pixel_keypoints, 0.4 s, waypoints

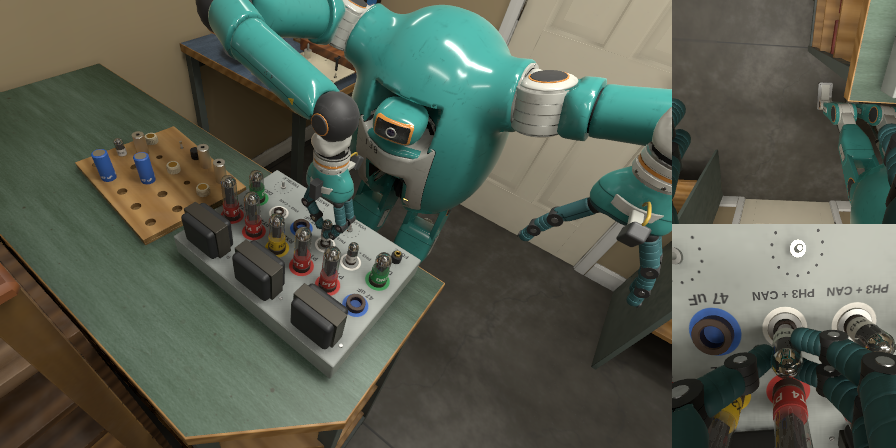R -19 4 735, -8 69 72, 79 48 -38, 9, tips 0 -14 145, 12 13 146, -12 11 146. L 333 50 521, -11 68 73, -79 -50 35, 126, tips 0 75 145, 12 -74 147, -12 -74 147. Base. Camera 650, 11 -68 -73

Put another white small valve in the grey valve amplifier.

R493432505485500502493507506t500516492i500483492m500489495 L801457501 B500500500
